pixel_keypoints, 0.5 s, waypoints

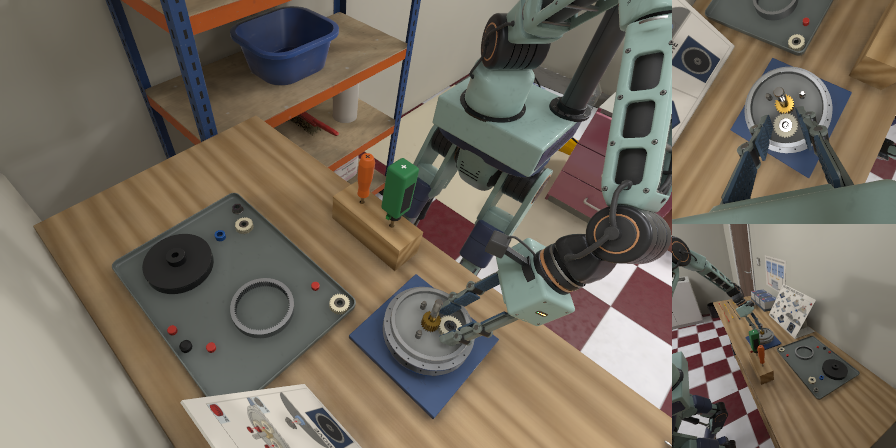R 188 157 661, -52 51 68, 7 -77 64, 41. Base. Camera 697, 2 -64 -77

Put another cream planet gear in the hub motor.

R687573440
